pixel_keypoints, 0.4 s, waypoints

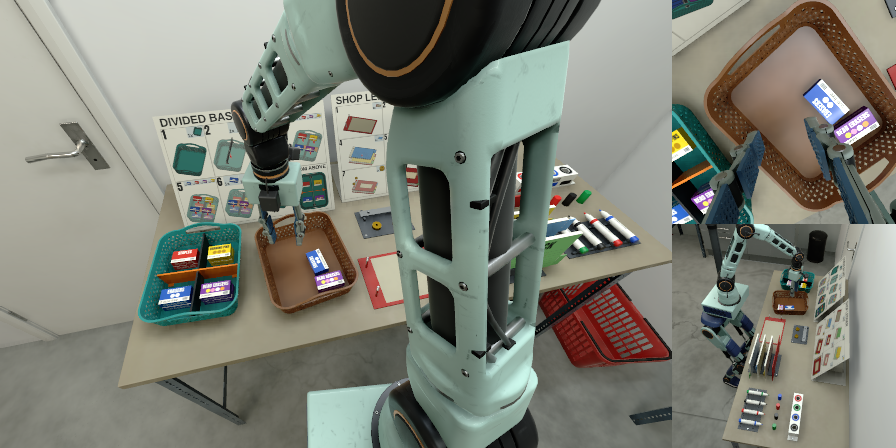R -114 25 645, 0 66 75, 100 6 -5, 49. Base. Camera 615, 0 -66 -75

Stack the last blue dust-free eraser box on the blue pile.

R470463506460527489489514520 B500500500
